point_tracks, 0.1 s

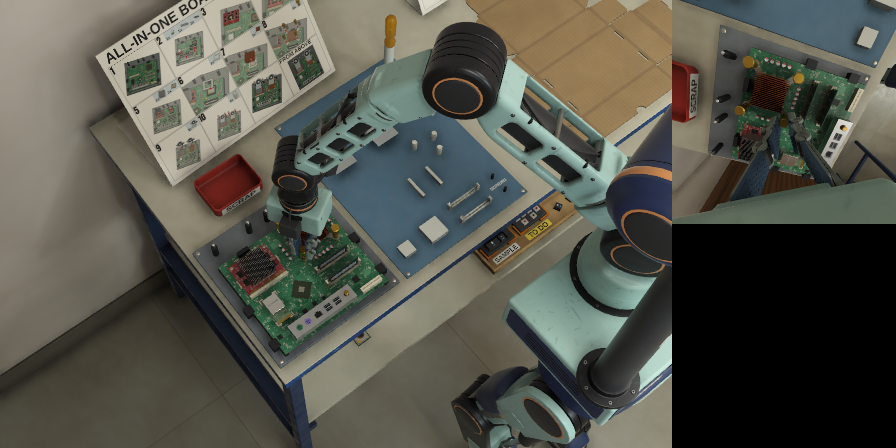R -59 41 1618, 1 47 88, 94 31 -17, 15. Base. Camera 1521, -2 -47 -88
0: (299.2, 213.7, 1.512)
1: (293.1, 242.8, 1.621)
2: (311.1, 248.8, 1.615)
base: (0.000, 0.000, 0.000)

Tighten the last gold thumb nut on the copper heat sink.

0: (298.3, 212.8, 1.512)
1: (297.9, 240.8, 1.622)
2: (305.2, 248.3, 1.615)
